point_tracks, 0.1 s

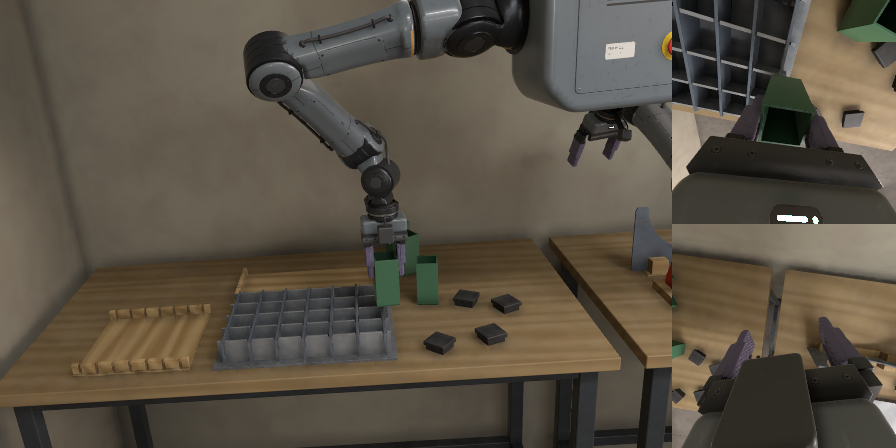R 640 -170 1641, -4 71 71, 95 -19 25, 94. L 108 99 1422, 7 94 35, 100 -9 2, 55. Base. Camera 742, -8 -94 -34
0: (605.8, 115.9, 1.556)
1: (570.3, 159.1, 1.627)
2: (608.9, 151.4, 1.656)
10: (381.9, 216.7, 1.380)
11: (401.8, 266.9, 1.422)
12: (367.5, 270.0, 1.421)
base: (0.000, 0.000, 0.000)

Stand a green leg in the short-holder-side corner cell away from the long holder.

0: (605.7, 116.0, 1.556)
1: (570.2, 159.1, 1.627)
2: (608.8, 151.4, 1.656)
10: (356.7, 218.2, 1.372)
11: (375.1, 269.0, 1.414)
12: (345.1, 271.5, 1.413)
